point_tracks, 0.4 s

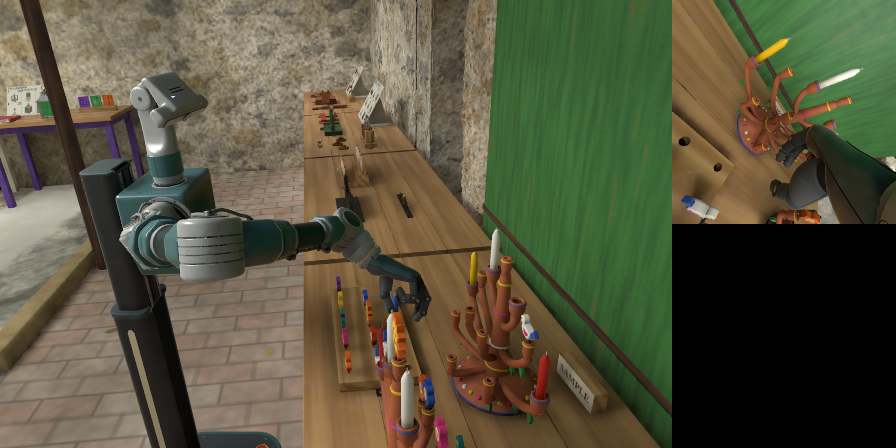R 145 188 1001, 16 99 -1, 99 -16 -2, 25, tips 15 27 125, 24 66 125, 7 66 125, -10 40 66, -22 39 60. Base. Camera 759, -6 -91 -40
0: (396.0, 256.9, 1.002)
1: (394.6, 316.2, 1.001)
2: (416.1, 312.8, 1.001)
3: (0.015, 0.027, 0.125)
4: (0.024, 0.066, 0.125)
5: (0.007, 0.066, 0.125)
6: (-0.010, 0.040, 0.066)
7: (-0.022, 0.039, 0.060)
base: (0.000, 0.000, 0.000)

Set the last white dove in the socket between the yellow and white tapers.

0: (370.1, 272.1, 1.061)
1: (367.5, 328.1, 1.060)
2: (387.8, 325.3, 1.060)
3: (0.015, 0.027, 0.124)
4: (0.024, 0.067, 0.125)
5: (0.007, 0.067, 0.125)
6: (-0.010, 0.040, 0.065)
7: (-0.021, 0.039, 0.060)
